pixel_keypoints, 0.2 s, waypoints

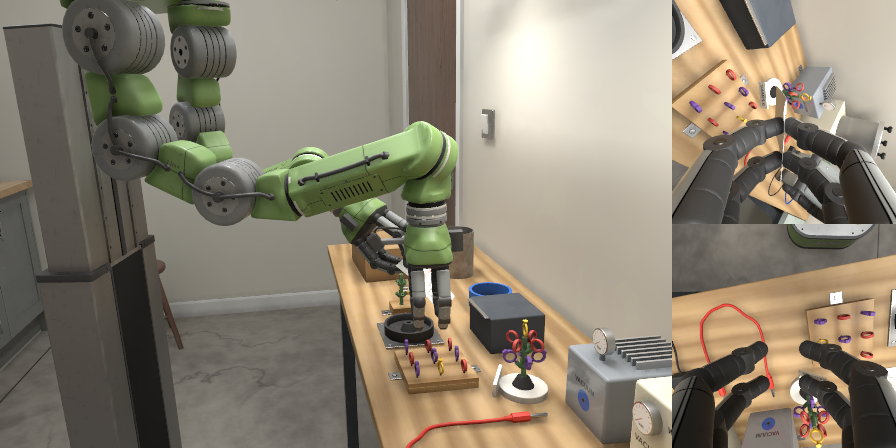R 146 142 839, 7 97 24, 6 -25 97, 28, tips 19 -22 147, 18 22 146, -18 22 146, -18 -22 146. L 129 66 966, 71 66 -24, 50 -71 -50, 0, tips 19 6 145, 18 -6 146, -18 -7 146, -18 4 146. Base. Camera 1315, -5 -97 -24

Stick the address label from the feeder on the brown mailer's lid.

R595519501597639497595619503t500500500i500499500m500499500r500500500 L520488499572547494564561497t500491495i500513494m500515493r500484492 B500500500
